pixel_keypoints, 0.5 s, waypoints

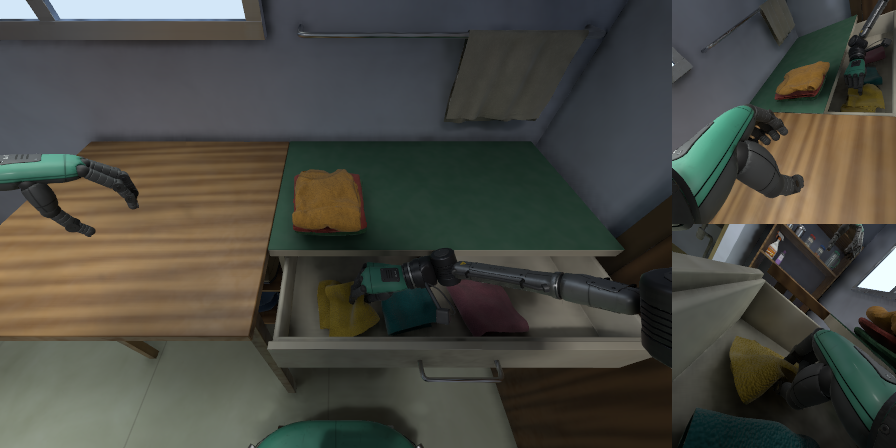R 51 186 651, -46 59 66, -89 -29 -35, 0, tips 13 36 124, 17 56 124, 7 44 63, -10 43 56, -22 42 51. L -376 -15 444, 26 63 73, -73 62 -28, 60, tips 15 -9 125, 21 -84 125, 4 -84 125, -13 -84 121, -28 -87 109. Base. Head 0 41. Camera 1286, 0 -66 -75

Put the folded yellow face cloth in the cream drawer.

R546579503521614503514612503t502504498i500498498m500497506r500499507l501498505 L195396500248508498297462502t500499500i500500500m500500500r500500500l500501500 B500500500 E500500
